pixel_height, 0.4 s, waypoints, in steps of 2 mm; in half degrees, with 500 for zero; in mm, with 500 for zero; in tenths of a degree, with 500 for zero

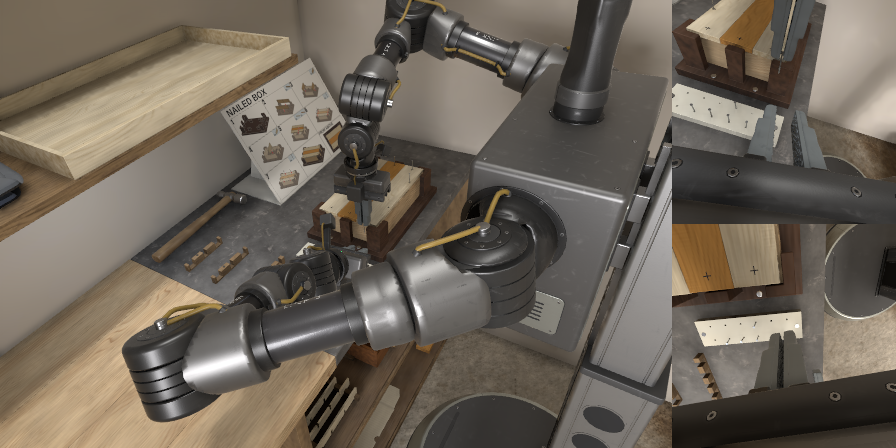R 6 649 834, -1 100 0, 91 1 -42, 3. L -13 678 757, 37 49 79, 91 0 -42, 18. Base. Camera 1589, -5 62 78, 100 9 0

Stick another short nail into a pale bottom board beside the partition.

R383194469500500499497 L374222454500500500500 B500500500
